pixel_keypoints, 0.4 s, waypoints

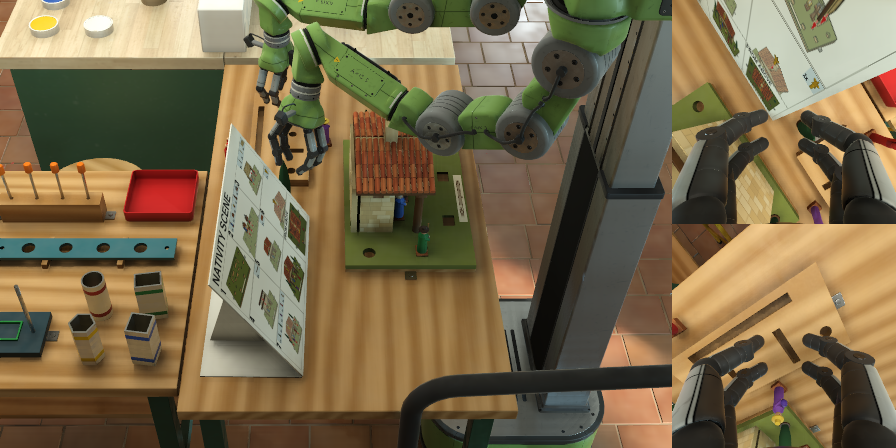R -134 -310 2113, -1 70 72, 50 -62 61, 42, tips 18 -29 147, 18 29 147, -18 29 147, -18 -28 146. L -86 -130 1844, -16 85 50, -83 -38 40, 35, tips 19 26 147, 18 -26 147, -18 -26 147, -18 26 146. Base. Camera 1383, 1 -70 -71

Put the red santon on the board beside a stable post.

R441243500437314501449296499t500501500i500500500m500500500r500500500 L463319527441387526463404524t500500500i500500500m500500500r500500500 B500500500
